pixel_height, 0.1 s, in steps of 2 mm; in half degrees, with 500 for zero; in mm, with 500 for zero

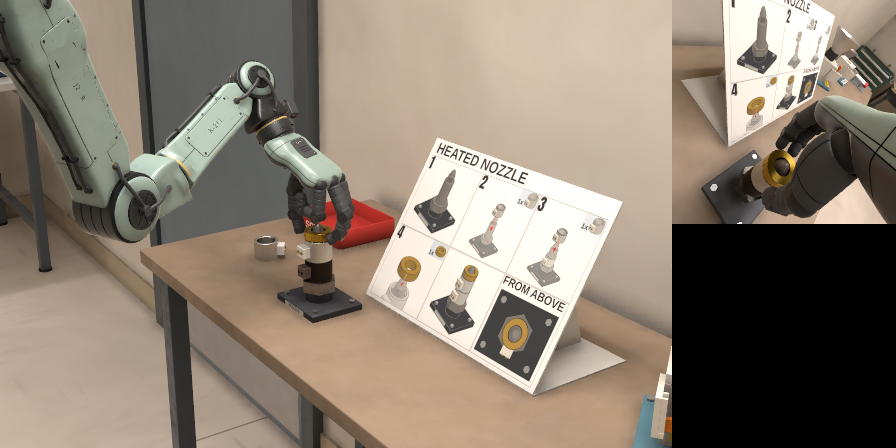R -35 571 1544, 0 100 0, 82 0 -57, 54, tips 19 19 149, 31 92 150, 8 93 150, -13 48 79. Camera 1561, 0 34 94, 100 1 0

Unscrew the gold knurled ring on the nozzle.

R317227495500500500499t500500500i500500500r500500500
